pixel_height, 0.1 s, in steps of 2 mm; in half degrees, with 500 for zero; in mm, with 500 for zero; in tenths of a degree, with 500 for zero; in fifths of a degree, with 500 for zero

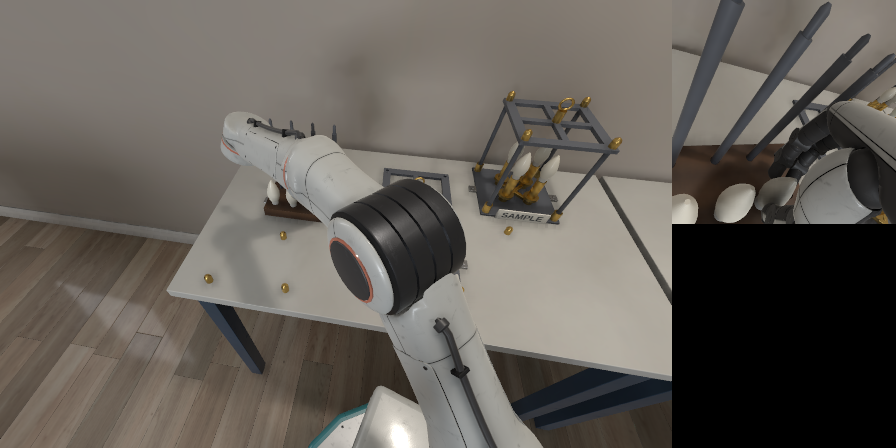R -70 581 608, 4 100 4, 77 -6 64, 27, tips 22 41 177, 34 89 178, 9 90 178, -14 57 94, -30 55 85. Base. Head 27 49. Camera 1487, 0 76 65, 100 0 0

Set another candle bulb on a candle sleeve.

R309193453500500500498t500499500i499499500m500495500r500500500l500500500
